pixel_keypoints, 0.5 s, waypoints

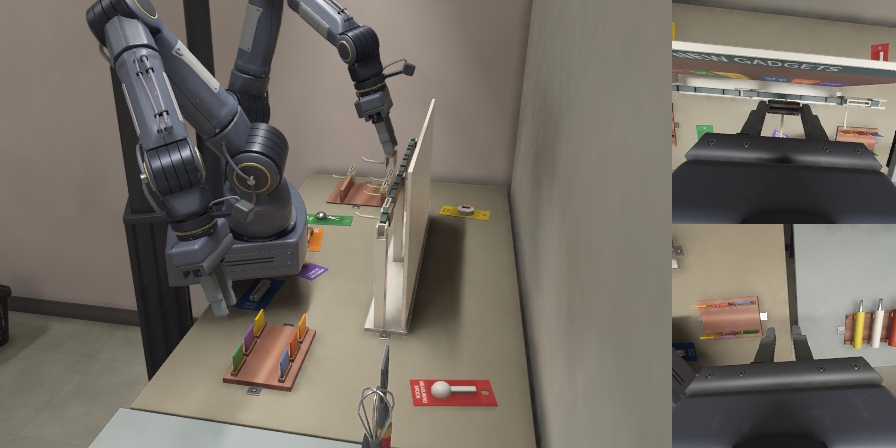R -174 123 958, 26 91 33, -21 39 -90, 24. L 119 -175 1358, 33 89 31, -21 39 -90, 49. Base. Camera 717, 0 -92 -40

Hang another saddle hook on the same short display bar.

R363513500 L537334461554419468556408456 B500500500
